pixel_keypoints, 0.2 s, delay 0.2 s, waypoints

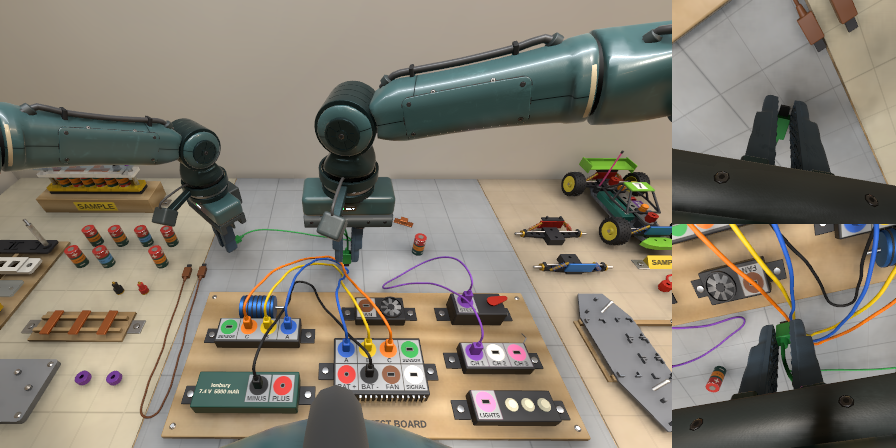R 16 42 486, 1 72 69, -100 1 0, 12. L -205 34 623, 1 72 69, -72 -47 50, 12. Base. Head 0 43. Camera 1296, 0 -73 -68

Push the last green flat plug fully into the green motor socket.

R569499351564599376548600375 L367437371398502409405511417 B500500500
